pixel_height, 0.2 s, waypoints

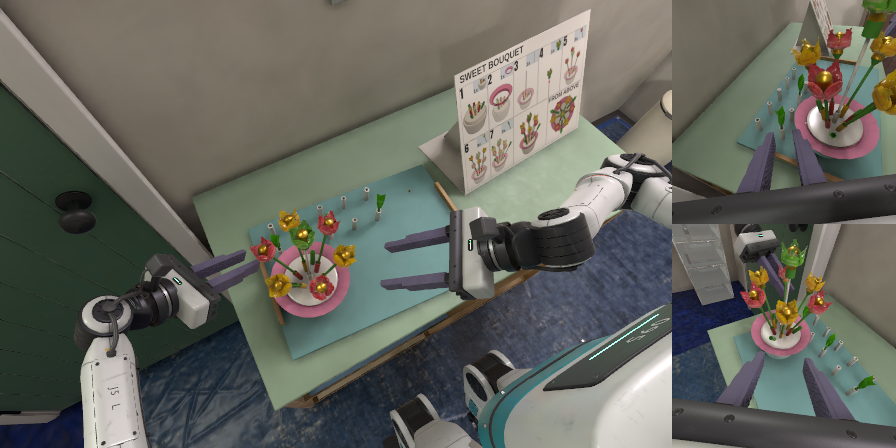R 85 575 224, -74 66 12, 16 0 99, 60. L -190 631 256, 52 62 59, 79 -8 -61, 27. Camera 765, -2 88 47, 100 2 0

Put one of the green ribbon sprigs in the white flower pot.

R391264190500500500500 L255252118506515503500
